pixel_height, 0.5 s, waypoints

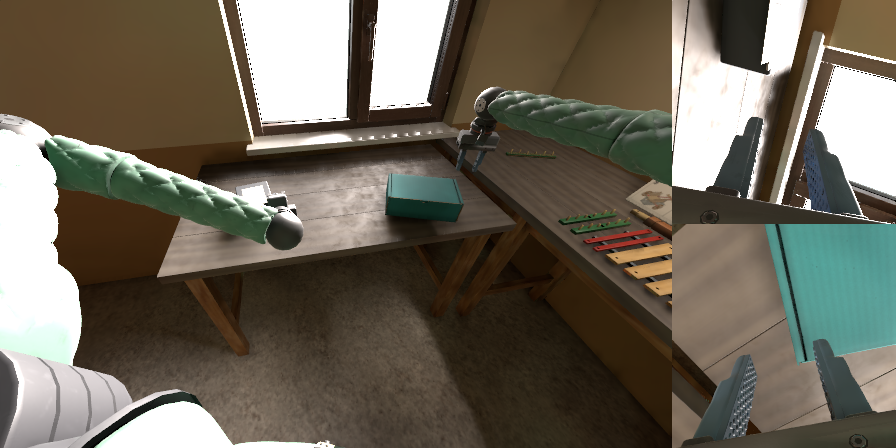R 458 442 776, 0 100 0, -99 0 17, 44. L -182 466 604, -30 30 91, -7 -95 29, 32. Base. Head 17 42. Camera 605, 0 68 74, 100 0 0

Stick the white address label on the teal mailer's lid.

R466166163500500500500 L258207095514494502500 B500500499 E499500
